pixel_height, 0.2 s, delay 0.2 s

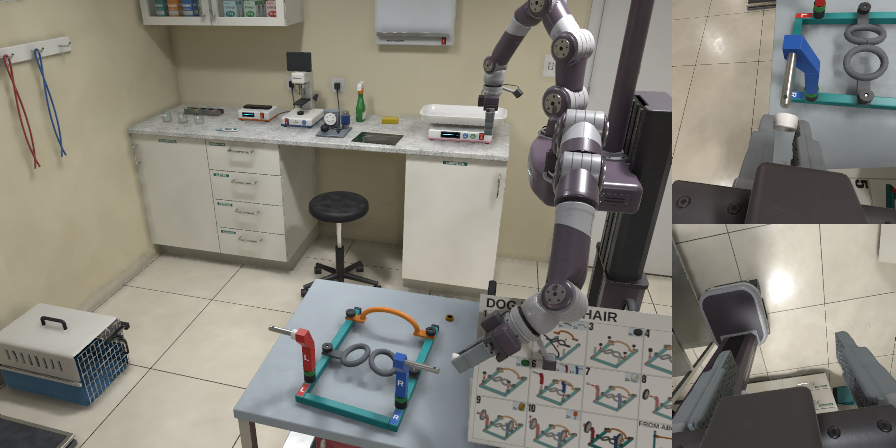R 539 563 1901, 0 100 0, 28 0 96, 94. L 226 703 817, -72 68 11, 38 26 89, 21. Base. Camera 898, -1 44 90, 100 2 0

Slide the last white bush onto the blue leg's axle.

R488127335 L460363187500500500480
